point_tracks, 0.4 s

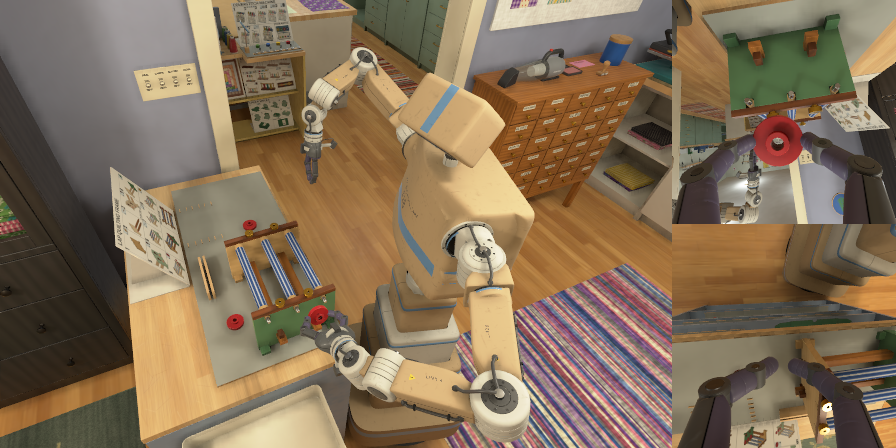R -89 -157 1394, -9 83 56, 35 55 -76, 9, tips 0 -14 144, 0 12 144. L -47 240 1016, -40 -22 89, -91 17 -37, 45, tips 0 25 145, 0 -37 146. Base. Camera 1116, 3 -73 -69
0: (311.6, 146.2, 1.327)
1: (308.5, 176.3, 1.405)
2: (311.0, 180.1, 1.383)
3: (0.000, -0.014, 0.144)
4: (0.000, 0.012, 0.144)
10: (335.7, 339.4, 0.909)
11: (304.6, 320.1, 1.003)
12: (328.4, 313.6, 1.028)
13: (0.000, 0.025, 0.145)
14: (0.000, -0.037, 0.146)
base: (0.000, 0.000, 0.000)

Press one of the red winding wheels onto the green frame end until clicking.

0: (298.2, 158.0, 1.340)
1: (297.6, 190.2, 1.401)
2: (301.8, 191.6, 1.391)
3: (0.000, -0.012, 0.145)
4: (0.000, 0.008, 0.145)
10: (345.3, 326.7, 0.996)
11: (317.9, 300.6, 1.082)
12: (334.9, 294.5, 1.098)
13: (0.000, -0.001, 0.134)
14: (0.000, 0.005, 0.132)
